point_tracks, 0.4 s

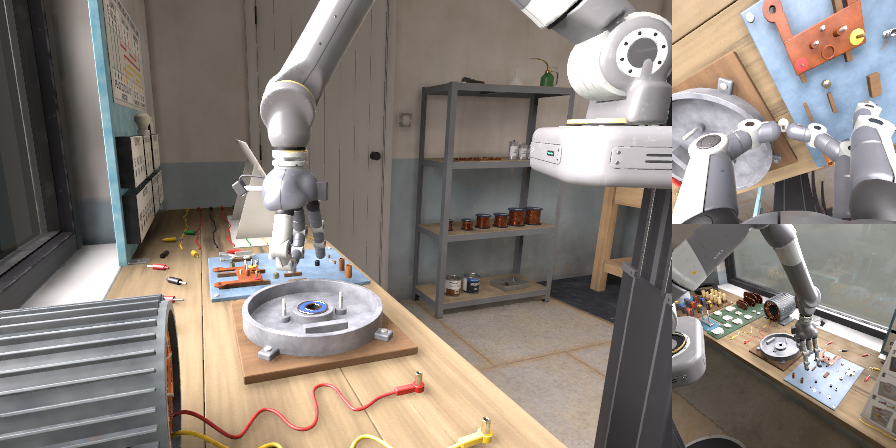R -79 74 742, -1 98 22, 18 -22 96, 6, tips 0 -16 158, 30 103 174, 0 13 160, -30 99 174. Base. Camera 286, 0 -98 -22
0: (289.9, 197.9, 0.715)
1: (289.0, 266.2, 0.729)
2: (293.1, 261.7, 0.754)
3: (0.000, -0.016, 0.158)
4: (0.030, 0.103, 0.174)
5: (0.000, 0.013, 0.160)
6: (-0.030, 0.099, 0.174)
base: (0.000, 0.000, 0.000)

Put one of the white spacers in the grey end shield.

0: (325.6, 198.1, 0.628)
1: (322.0, 274.6, 0.647)
2: (329.9, 271.1, 0.662)
3: (0.000, -0.012, 0.156)
4: (0.030, 0.108, 0.170)
5: (0.000, 0.007, 0.157)
6: (-0.030, 0.096, 0.176)
